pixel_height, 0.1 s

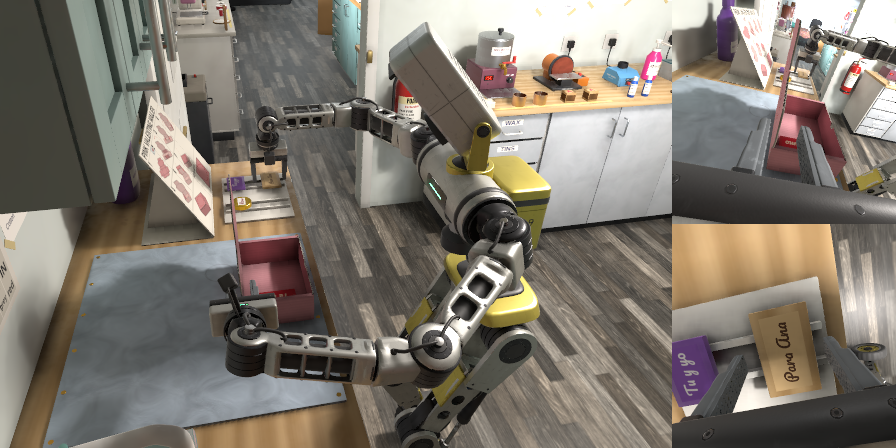R -203 812 1517, -4 98 17, 98 0 21, 81. L -171 658 787, -19 21 96, 98 0 20, 30. Base. Camera 842, 0 55 84, 100 -1 0

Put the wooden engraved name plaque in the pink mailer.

R269177025500500500500 L241288183 B500500500
